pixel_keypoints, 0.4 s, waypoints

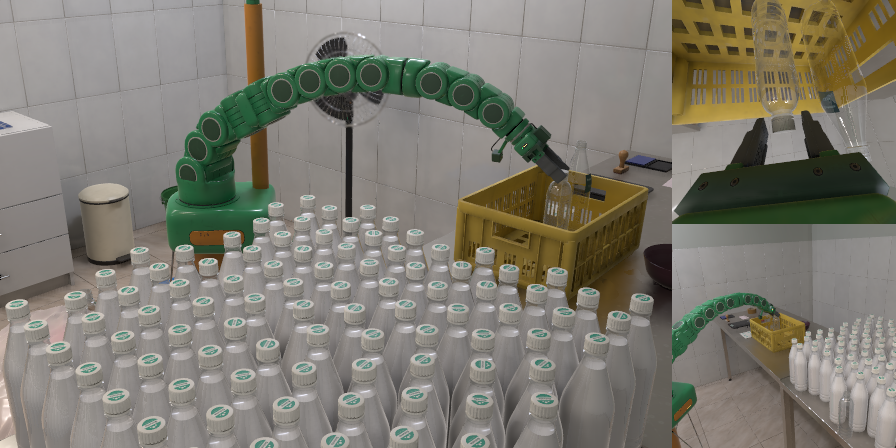R 534 -122 1713, 71 71 -4, 39 -35 85, 48. Camera 1606, 0 -93 -38

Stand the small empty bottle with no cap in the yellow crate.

R685365499719424496724411500
